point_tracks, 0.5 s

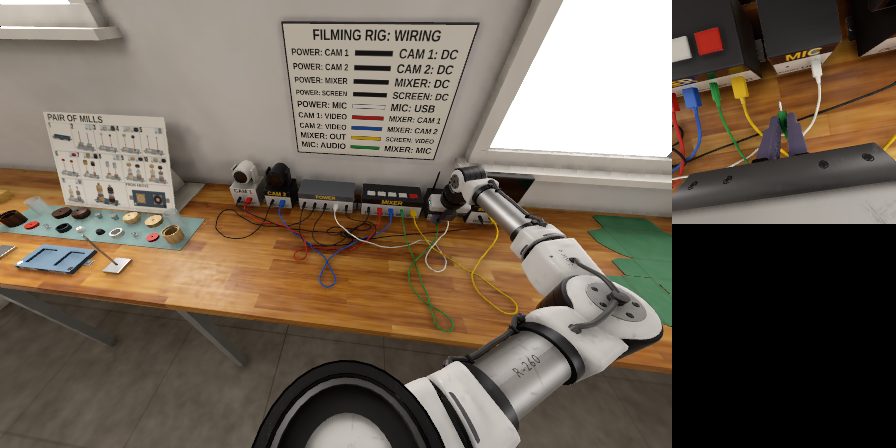R 347 -15 773, 4 44 90, 99 7 -8, 11. Base. Camera 1457, 0 -72 -70
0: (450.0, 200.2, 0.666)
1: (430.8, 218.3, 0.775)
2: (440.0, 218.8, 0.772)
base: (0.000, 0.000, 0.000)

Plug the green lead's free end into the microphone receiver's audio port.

0: (447.0, 202.6, 0.698)
1: (430.8, 219.7, 0.807)
2: (436.6, 220.1, 0.805)
